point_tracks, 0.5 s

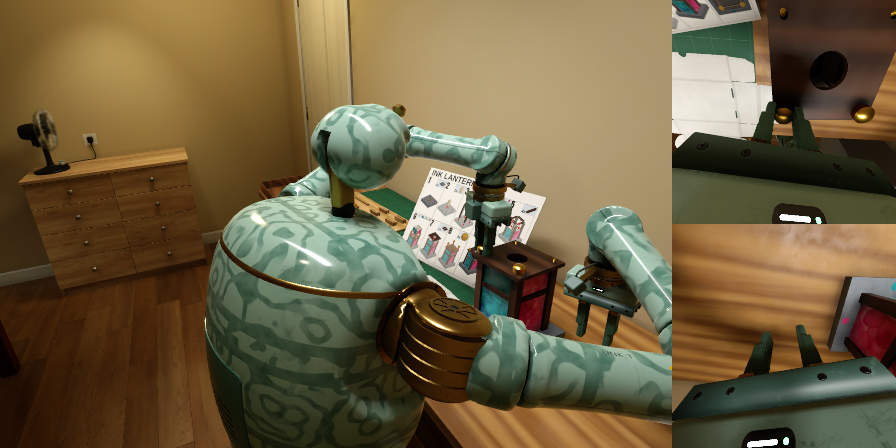R 480 205 782, 7 93 37, -65 -24 72, 33. L 334 53 954, 5 92 39, 21 37 -90, 24. Base. Camera 660, -6 -92 -39
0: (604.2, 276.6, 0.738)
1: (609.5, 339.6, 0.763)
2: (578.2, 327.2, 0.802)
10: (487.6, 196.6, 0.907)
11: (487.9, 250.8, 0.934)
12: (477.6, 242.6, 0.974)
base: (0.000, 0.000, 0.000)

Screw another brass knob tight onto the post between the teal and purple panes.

0: (604.2, 276.6, 0.738)
1: (609.5, 339.7, 0.763)
2: (578.1, 327.3, 0.802)
10: (487.7, 197.3, 0.905)
11: (477.2, 249.6, 0.943)
12: (487.7, 245.3, 0.960)
